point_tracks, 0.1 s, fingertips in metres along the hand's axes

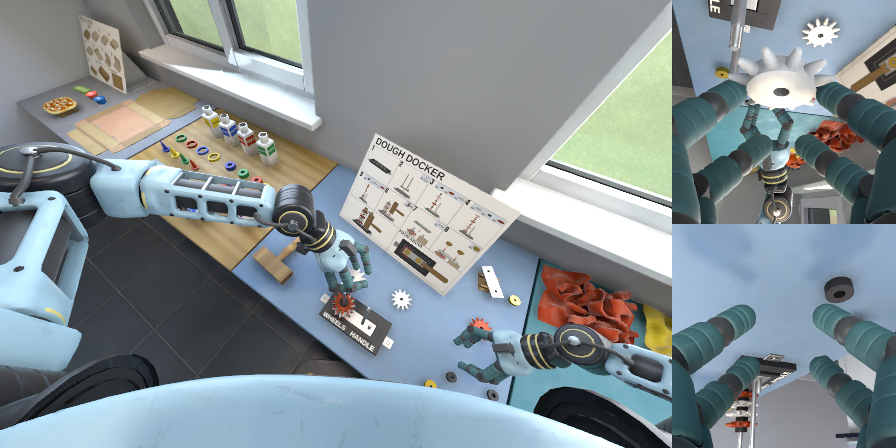R 311 311 561, -53 44 72, -11 81 -58, 32, tips 18 -24 131, 19 24 131, -19 25 131, -19 -24 131. L 49 114 515, 54 62 57, 34 -78 53, 39, tips 18 26 131, 19 -29 131, -19 -15 128, -19 15 128. Base. Camera 704, 0 -57 -83
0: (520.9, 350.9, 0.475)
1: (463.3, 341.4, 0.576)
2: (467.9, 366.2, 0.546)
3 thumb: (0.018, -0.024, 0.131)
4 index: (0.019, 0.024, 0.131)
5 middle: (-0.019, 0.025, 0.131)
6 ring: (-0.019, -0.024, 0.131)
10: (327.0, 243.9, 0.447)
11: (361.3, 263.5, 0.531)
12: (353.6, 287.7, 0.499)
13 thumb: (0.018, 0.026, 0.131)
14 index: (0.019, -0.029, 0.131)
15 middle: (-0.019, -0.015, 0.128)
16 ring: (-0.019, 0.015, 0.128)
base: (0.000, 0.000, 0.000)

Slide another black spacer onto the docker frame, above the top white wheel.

0: (564.0, 386.3, 0.457)
1: (493.1, 369.5, 0.551)
2: (500.2, 397.2, 0.522)
4 index: (0.019, 0.025, 0.131)
6 ring: (-0.019, -0.023, 0.131)
10: (327.0, 243.9, 0.447)
11: (360.3, 266.4, 0.527)
12: (354.5, 284.5, 0.504)
13 thumb: (0.018, 0.019, 0.130)
14 index: (0.019, -0.016, 0.128)
15 middle: (-0.019, -0.016, 0.128)
16 ring: (-0.019, 0.016, 0.128)
